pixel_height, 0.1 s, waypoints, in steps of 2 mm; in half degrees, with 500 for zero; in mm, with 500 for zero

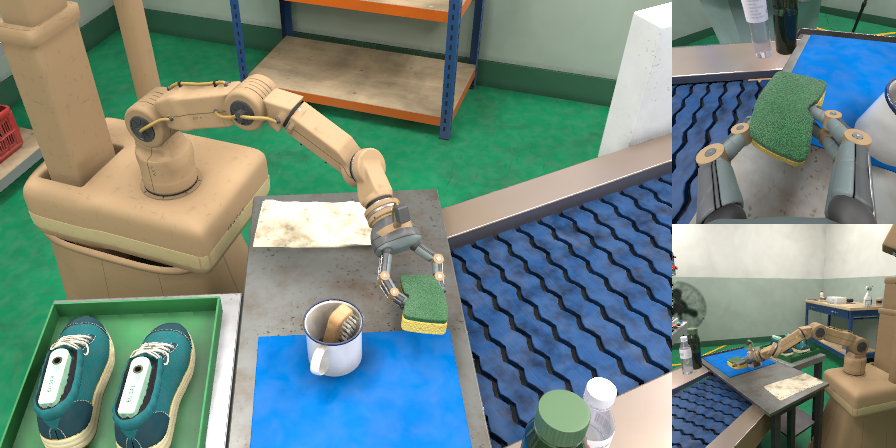R 100 791 755, 35 43 -83, -92 0 -39, 50, tips 0 -34 122, 10 32 124, -10 29 124. Camera 1586, -2 65 76, 100 3 0

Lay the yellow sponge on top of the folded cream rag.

R397267398508510500483t500505499i500494499m500494499
